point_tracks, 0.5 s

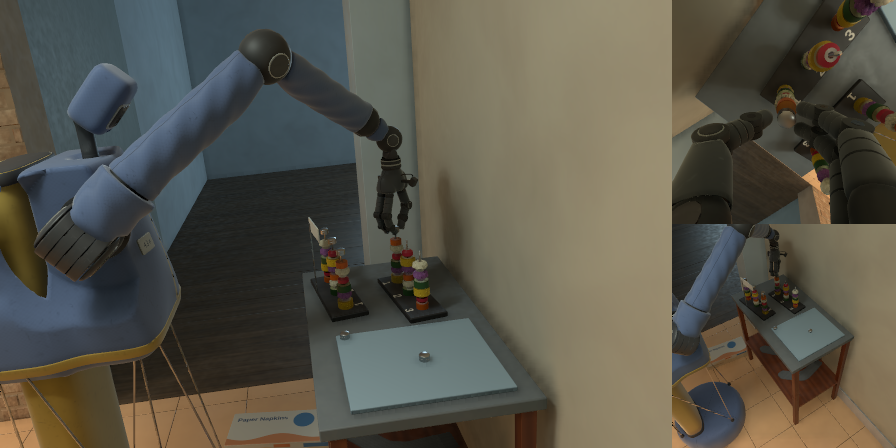R 181 4 1684, 10 95 30, -68 29 -67, 29, tips 0 -26 177, 15 25 178, -15 25 178. Base. Camera 736, -9 -95 -31
0: (391.8, 186.0, 1.648)
1: (399.5, 221.9, 1.700)
2: (389.7, 226.5, 1.667)
3: (0.000, -0.026, 0.177)
4: (0.015, 0.025, 0.178)
5: (-0.015, 0.025, 0.178)
base: (0.000, 0.000, 0.000)

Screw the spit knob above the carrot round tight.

0: (390.8, 185.9, 1.649)
1: (391.2, 221.8, 1.708)
2: (396.5, 226.3, 1.662)
3: (0.000, -0.027, 0.177)
